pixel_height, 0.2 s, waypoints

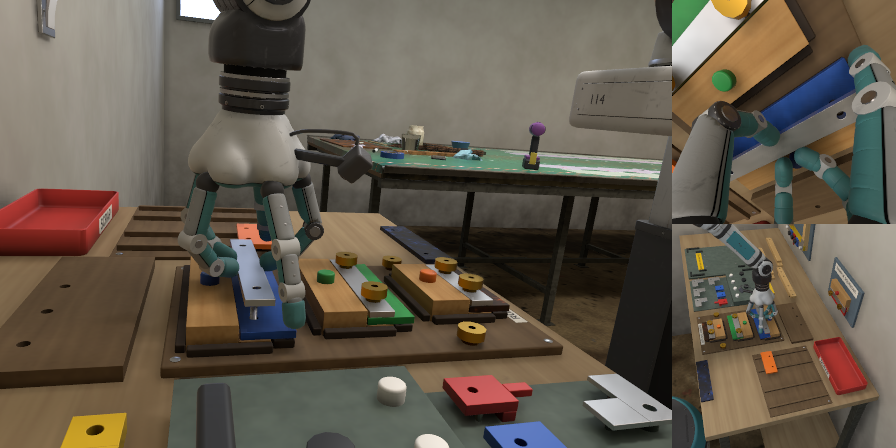R -73 157 450, -2 100 8, -97 0 -25, 23, tips 0 -20 133, 93 -31 143, 11 15 134, -12 16 133, -97 -32 142. Base. Camera 195, 2 23 97, 100 -8 0

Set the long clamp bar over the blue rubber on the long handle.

R243272034499500501486t500506496i500500500m501495498r500496498l496499497 B500499500
